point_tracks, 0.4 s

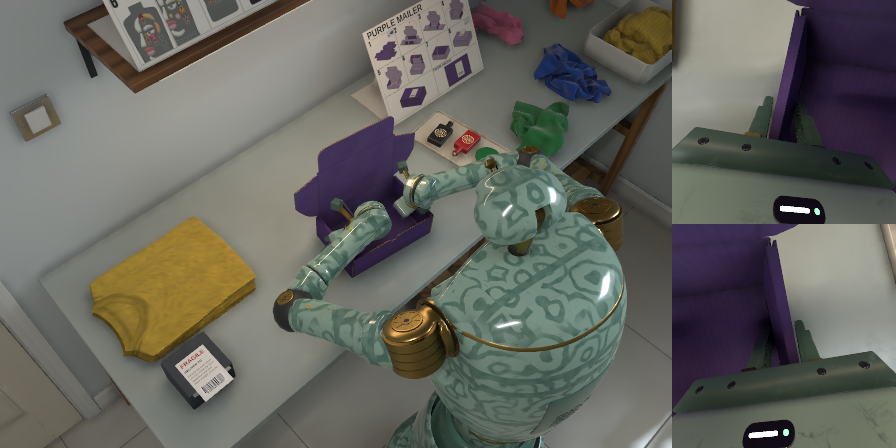R 204 -53 1787, -2 13 99, 79 -61 10, 30. L -11 67 1694, -46 36 81, 78 -26 57, 31. Base. Camera 1422, 0 -60 -80
0: (415.2, 195.9, 1.668)
1: (402.1, 209.2, 1.785)
2: (416.3, 198.0, 1.789)
10: (353.3, 232.8, 1.597)
11: (338.5, 246.1, 1.709)
12: (323.2, 251.7, 1.680)
base: (0.000, 0.000, 0.000)

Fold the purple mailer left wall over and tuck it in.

0: (414.6, 195.8, 1.670)
1: (402.1, 208.7, 1.787)
2: (415.1, 198.6, 1.791)
10: (352.8, 232.6, 1.598)
11: (337.4, 246.0, 1.709)
12: (323.2, 251.2, 1.682)
